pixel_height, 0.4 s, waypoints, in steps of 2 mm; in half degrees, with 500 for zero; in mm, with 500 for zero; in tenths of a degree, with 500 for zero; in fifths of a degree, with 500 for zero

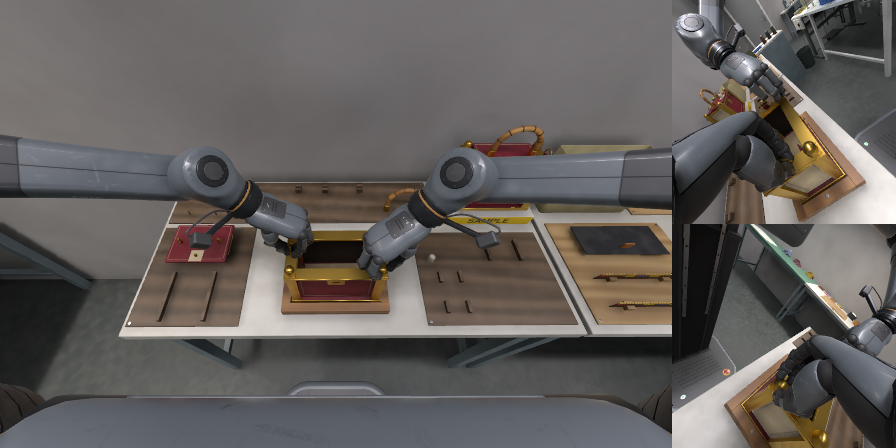R 92 478 232, 0 100 0, -94 0 -34, 11, tips 16 34 123, 25 63 124, 6 61 124, -13 40 65. L -88 478 272, 0 100 0, -100 0 0, 0, tips 17 -37 123, 24 -52 124, 6 -53 124, -14 -43 56. Base. Head 0 55. Camera 1405, 0 82 57, 100 0 0

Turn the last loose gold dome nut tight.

R384268463501556499489t503525489i499487496m500489495r500500495 L291250461500499500500t508463480i498520489m500518490r500500500 B500500500 E501500
